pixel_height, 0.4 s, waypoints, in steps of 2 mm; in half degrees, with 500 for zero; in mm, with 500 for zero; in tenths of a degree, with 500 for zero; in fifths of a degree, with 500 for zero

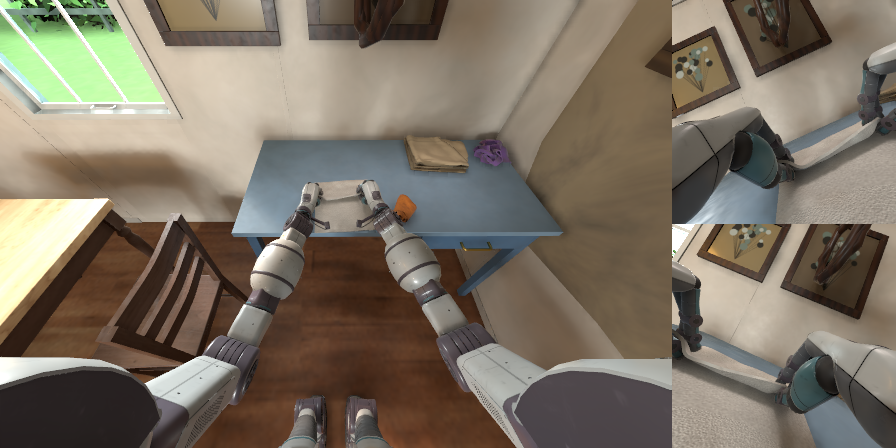R 113 711 731, -23 69 68, -3 -70 71, 0, tips 22 47 154, 31 67 156, 6 66 154. L -77 709 716, 18 70 69, 2 70 -71, 0, tips 23 -45 155, 32 -64 155, 6 -58 153. Base. Head 0 52. Camera 1543, 0 79 61, 100 0 0

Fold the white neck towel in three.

R360193417500500500500t501517494i498488495m500496498 L318195417500500500500t500479493i497512495m500502499 B500500500 E501500
